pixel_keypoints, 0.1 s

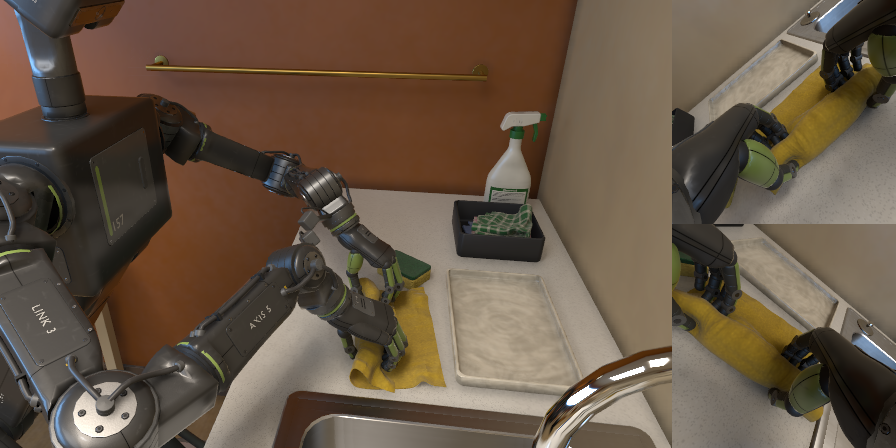R 53 205 811, 2 81 58, 100 -6 4, 36, tips 16 23 124, 21 76 126, 4 74 125, -12 70 122, -27 71 109. L 65 138 925, 0 95 32, -94 -11 33, 26, tips 16 -28 124, 21 -69 125, 5 -70 124, -12 -66 121, -27 -67 109. Base. Camera 1483, 0 -89 -46

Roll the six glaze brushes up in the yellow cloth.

R530607501516688501542686500t500507499i500493499m500500500r500500500l500501500 L534523503519609504546617502t499501500i500500500m500500501r500500500l500500500 B500500500
